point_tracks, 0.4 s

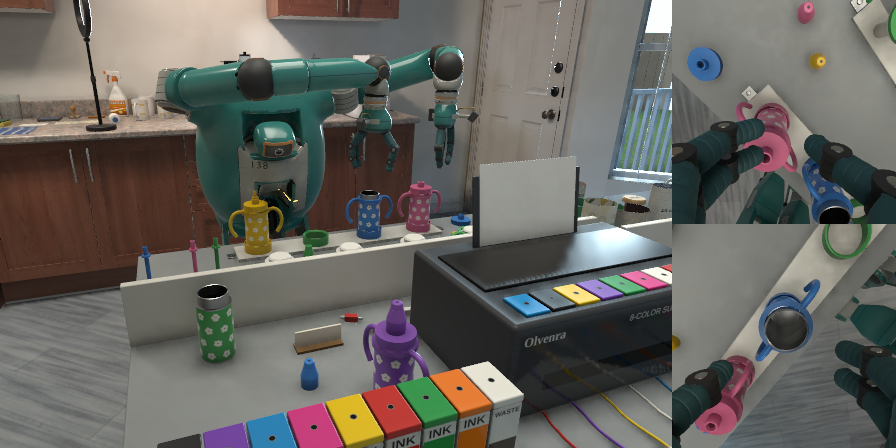R 98 -158 1243, -1 93 36, -87 -18 45, 76, tips 0 -47 145, 12 46 147, -12 46 147. L 282 -170 1246, 0 94 34, -40 31 -86, 29, tips 0 24 145, 12 -22 146, -12 -23 147. Base. Camera 491, 0 -94 -35
0: (373.7, 117.5, 1.200)
1: (388.8, 165.6, 1.221)
2: (355.9, 161.2, 1.265)
3: (0.000, -0.047, 0.145)
4: (0.012, 0.046, 0.147)
5: (-0.012, 0.046, 0.147)
10: (444.3, 113.1, 1.205)
11: (438.9, 160.9, 1.225)
12: (442.8, 157.3, 1.267)
13: (0.000, 0.024, 0.145)
14: (0.012, -0.022, 0.146)
15: (-0.012, -0.023, 0.147)
base: (0.000, 0.000, 0.000)

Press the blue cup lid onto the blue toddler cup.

0: (374.7, 117.7, 1.201)
1: (389.6, 165.8, 1.222)
2: (356.6, 161.3, 1.266)
4: (0.012, 0.047, 0.147)
5: (-0.012, 0.047, 0.147)
10: (445.0, 113.3, 1.207)
11: (439.6, 161.1, 1.226)
12: (443.5, 157.6, 1.268)
14: (0.012, -0.023, 0.146)
15: (-0.012, -0.022, 0.146)
base: (0.004, 0.031, 0.167)
